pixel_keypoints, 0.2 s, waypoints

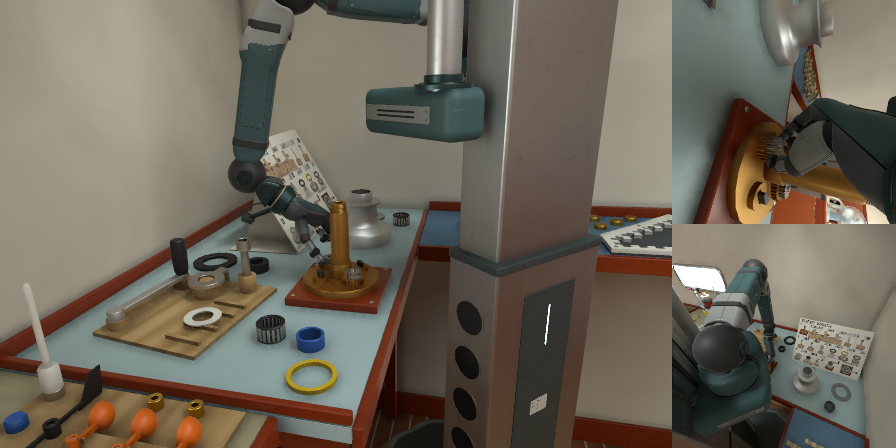R -14 65 955, 42 89 -19, 76 -23 61, 17, tips 15 24 124, 15 67 126, 7 44 66. Base. Camera 408, -4 -95 -30

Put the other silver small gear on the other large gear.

R470469500485549497501540503t500494500i500508500m500500502 B500500500
